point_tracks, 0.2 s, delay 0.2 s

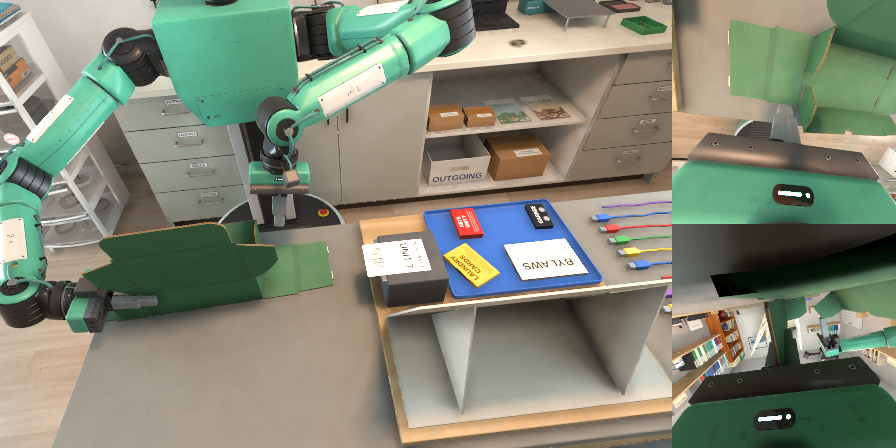R -346 138 738, 98 1 21, -14 -68 72, 3. L -116 -10 814, -8 82 57, -98 2 -17, 0. Base. Camera 659, -5 -70 -71
0: (77.9, 298.8, 0.713)
1: (148.4, 302.0, 0.730)
2: (150.7, 292.1, 0.746)
10: (278.5, 165.6, 0.746)
11: (273.5, 218.3, 0.812)
12: (283.3, 218.1, 0.816)
base: (0.000, 0.000, 0.000)

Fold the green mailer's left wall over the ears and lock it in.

0: (79.1, 298.8, 0.714)
1: (149.5, 301.5, 0.732)
2: (151.6, 292.7, 0.746)
10: (300.2, 147.0, 0.824)
11: (294.5, 203.4, 0.854)
12: (303.9, 203.4, 0.857)
base: (0.000, 0.000, -0.001)
